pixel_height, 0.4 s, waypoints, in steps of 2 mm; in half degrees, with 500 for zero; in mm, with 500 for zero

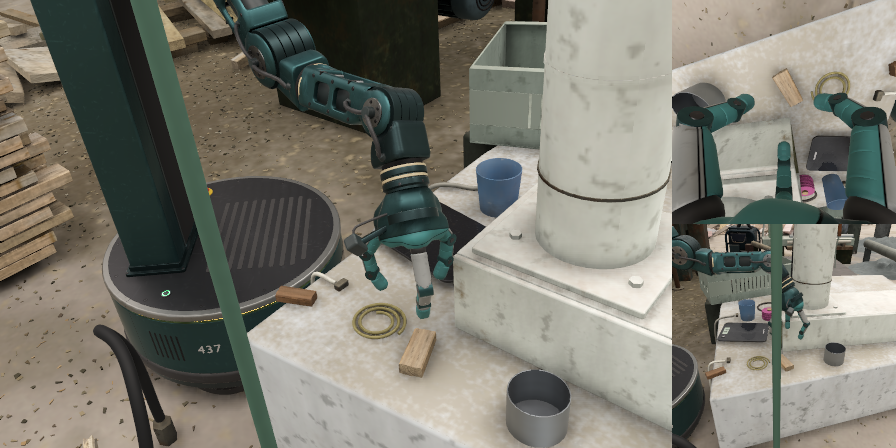R 39 581 701, 0 100 0, -13 0 99, 79, tips 0 -48 152, 42 24 152, -42 24 152. Camera 1033, -7 55 83, 99 12 0

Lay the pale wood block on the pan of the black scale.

R420335176500501500501t500500500i500500500m500500500
